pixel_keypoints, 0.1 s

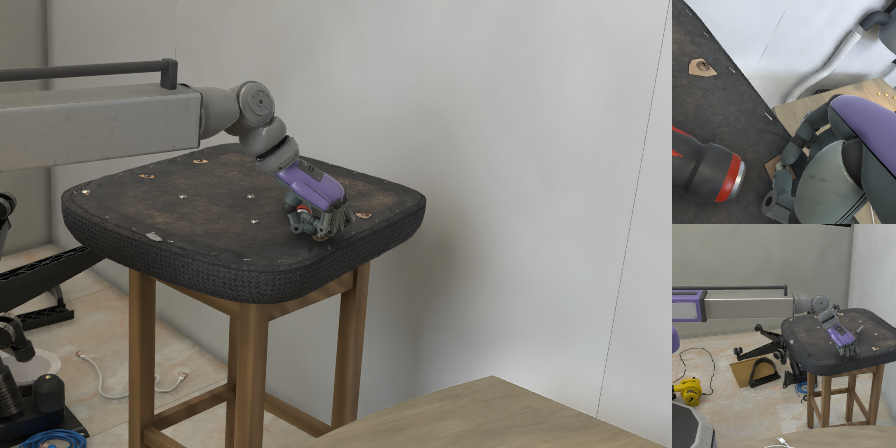R -26 22 1607, -5 88 46, 99 11 -10, 0, tips 18 36 103, 20 59 104, 6 34 80, -9 30 73, -18 31 64. Camera 783, 7 -93 -35

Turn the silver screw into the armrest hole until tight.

R488404505476518496488516501t500497500i499504501m500500501r500500501l500500501
